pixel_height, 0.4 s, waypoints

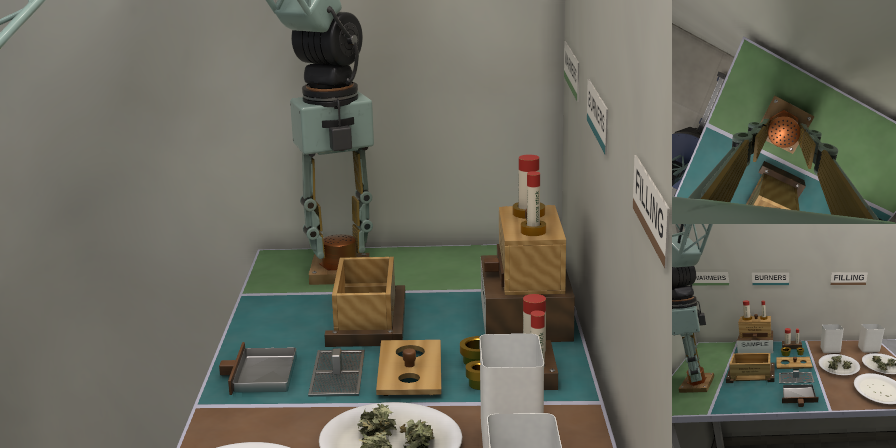R -31 644 1763, 0 100 0, 96 0 26, 56. Camera 706, -2 33 94, 100 5 0

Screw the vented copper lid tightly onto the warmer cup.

R338238061500541500492
